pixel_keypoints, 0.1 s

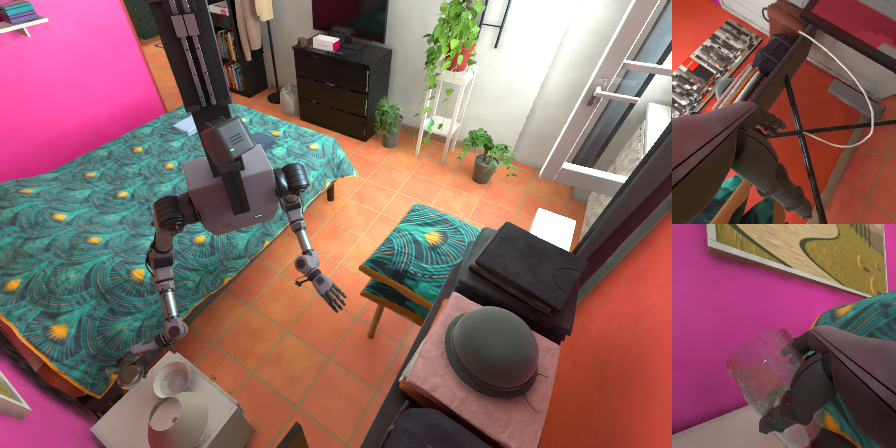R -822 597 1350, -34 93 -15, -84 -38 -40, 87, tips 14 -4 124, 25 100 126, 5 95 126, -15 94 122, -38 93 108. L -7 347 1460, 60 76 25, -26 -11 96, 96, tips 15 12 123, 26 -105 124, 5 -106 125, -16 -106 122, -40 -102 103. Base. Camera 1531, -1 -69 -73

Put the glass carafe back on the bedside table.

R307688484306737479282730490t505552494i502484503m498482499r500494500l500500500 L480588500 B500500500
